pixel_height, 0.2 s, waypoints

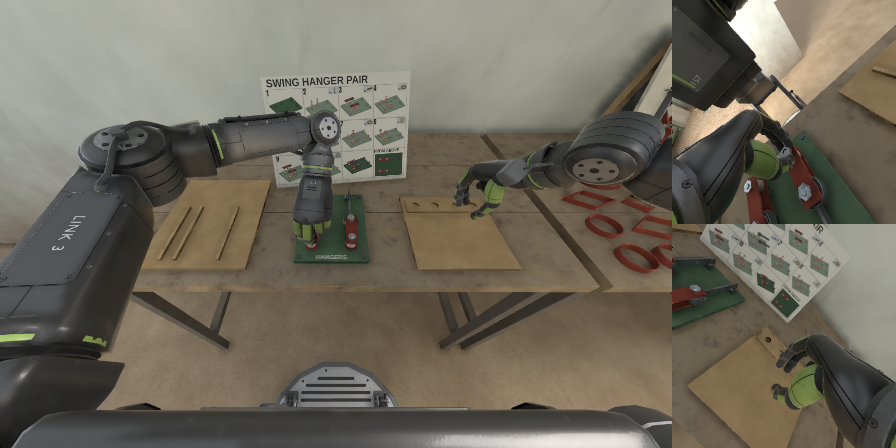R 285 344 336, 1 100 0, -25 1 97, 24, tips 15 27 124, 24 66 125, 6 66 125, -10 40 66, -21 39 59. L -63 411 317, 0 100 -4, 15 4 99, 10, tips 15 -35 124, 23 -59 124, 6 -61 125, -10 -43 56, -22 -42 51. Base. Head 0 50. Camera 463, 0 77 64, 100 0 0

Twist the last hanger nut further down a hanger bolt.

R469206119500500500499t500500500i500500500m501500500r500500500l500500499 L308231054500516501490t498493498i500502499m500506498r500500500l501500501 B500500500
